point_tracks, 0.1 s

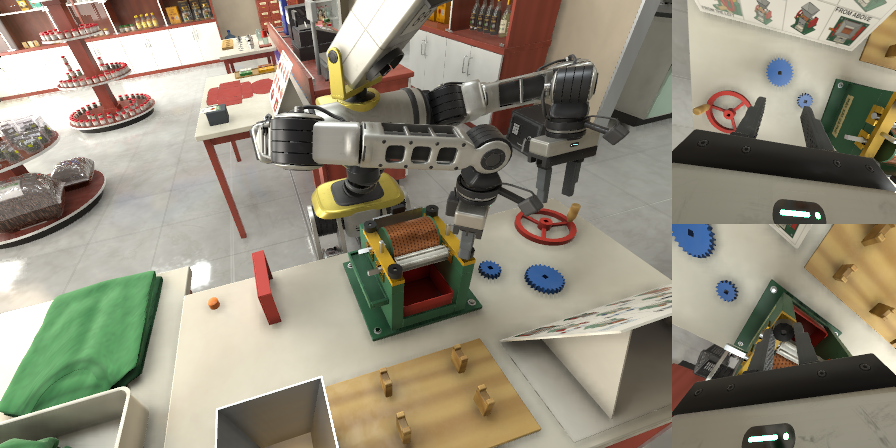R 254 44 639, 11 76 64, -45 61 -65, 27. L 453 -64 678, 16 87 46, -96 24 -13, 50. Base. Camera 661, -11 -77 -63
0: (475.2, 195.1, 0.563)
1: (467.8, 237.7, 0.654)
2: (463.2, 253.6, 0.624)
10: (563.7, 133.9, 0.623)
11: (539.2, 195.8, 0.674)
12: (569.0, 188.1, 0.683)
base: (0.000, 0.000, 0.000)

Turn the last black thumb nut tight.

0: (476.2, 195.5, 0.561)
1: (469.0, 243.6, 0.642)
2: (463.5, 249.2, 0.632)
10: (563.9, 134.1, 0.623)
11: (539.3, 195.9, 0.674)
12: (569.1, 188.2, 0.683)
